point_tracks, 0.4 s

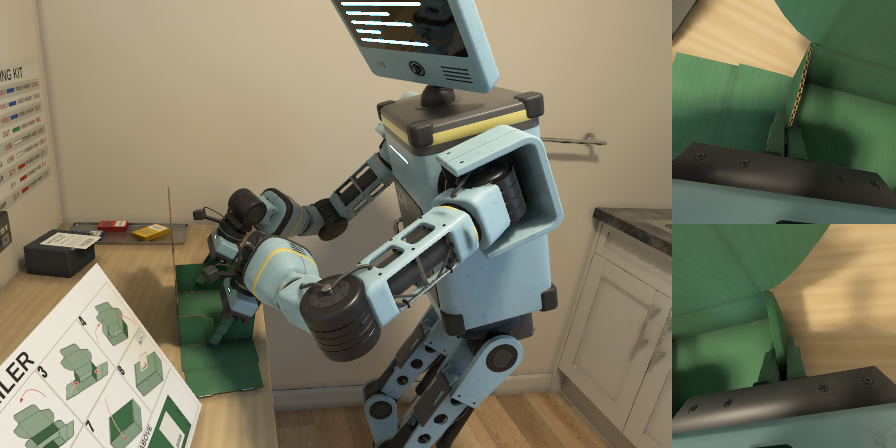R -329 129 1148, -57 81 13, -32 -37 87, 8. L -249 231 967, -52 84 15, -34 -37 86, 3. Base. Camera 599, 9 -93 -36
0: (226.5, 236.1, 1.132)
1: (200.4, 278.7, 1.136)
2: (199.5, 273.3, 1.160)
10: (242.3, 287.5, 0.949)
11: (213.1, 332.3, 0.977)
12: (214.5, 338.7, 0.958)
base: (0.000, 0.000, 0.000)

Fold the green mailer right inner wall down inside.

0: (224.6, 240.7, 1.135)
1: (198.5, 282.6, 1.141)
2: (197.9, 277.8, 1.163)
10: (243.1, 294.5, 0.954)
11: (213.9, 339.1, 0.981)
12: (215.1, 344.8, 0.964)
